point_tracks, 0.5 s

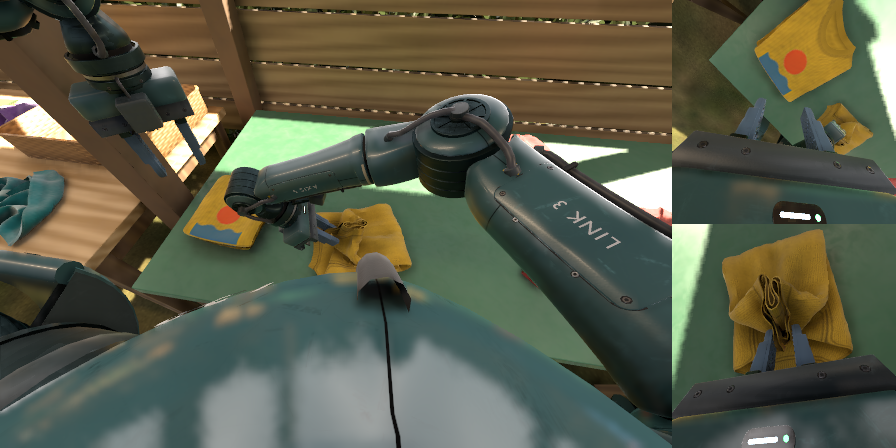R -10 24 504, 64 37 68, 14 81 -57, 23. L -257 -102 367, 0 59 81, 85 -42 31, 50. Base. Head 9 54. Camera 469, 0 -58 -81
0: (289.3, 212.2, 0.423)
1: (329.4, 226.0, 0.517)
2: (331.8, 241.9, 0.492)
10: (122.9, 79.6, 0.271)
11: (200.7, 153.8, 0.378)
12: (154.8, 168.0, 0.356)
base: (0.000, 0.000, 0.000)
head: (0.150, 0.948)

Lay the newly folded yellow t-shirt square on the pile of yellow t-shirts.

0: (287.4, 212.1, 0.423)
1: (327.2, 222.0, 0.523)
2: (330.8, 246.2, 0.486)
10: (122.7, 79.4, 0.271)
11: (200.6, 153.6, 0.378)
12: (154.7, 167.9, 0.356)
head: (0.149, 0.947)
